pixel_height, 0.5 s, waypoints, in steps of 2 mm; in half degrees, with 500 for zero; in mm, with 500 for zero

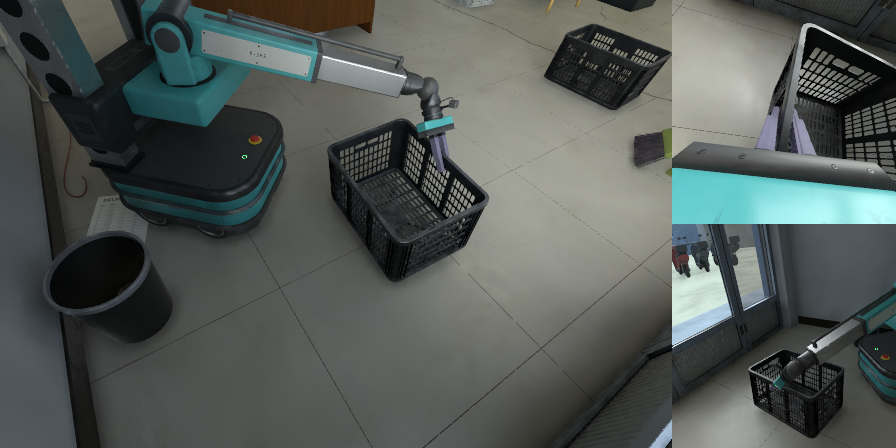R 411 767 891, 29 73 -62, -84 -11 -53, 19. Camera 1032, 4 78 63, 100 -5 0

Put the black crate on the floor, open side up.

R445161146497500504481
